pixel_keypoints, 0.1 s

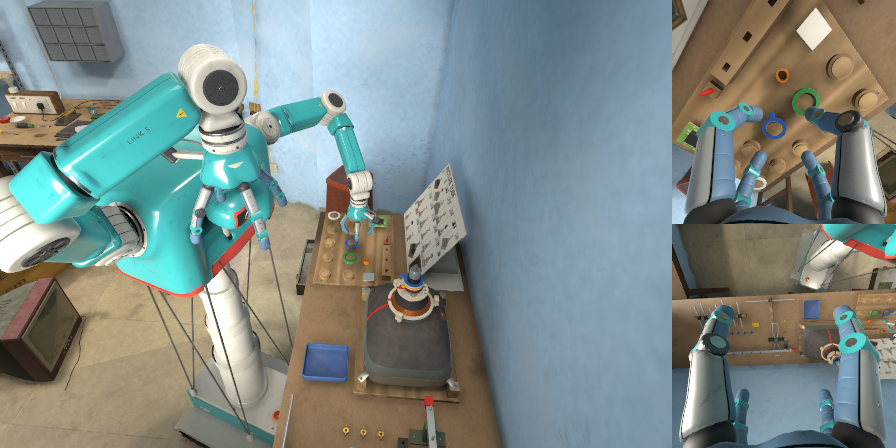R -146 -10 628, 2 77 64, 80 -39 45, 126, tips 0 -73 123, 72 0 123, 0 72 123, -72 0 123. L 79 26 1478, 0 77 63, -12 63 -77, 63, tips 0 38 123, 38 0 123, 0 -38 123, -38 0 123. Base. Camera 1806, -1 -77 -63

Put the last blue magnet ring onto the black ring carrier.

R391385500 L517473540518523537514499541t500500500i500500500m500499500r500500500 B500500500
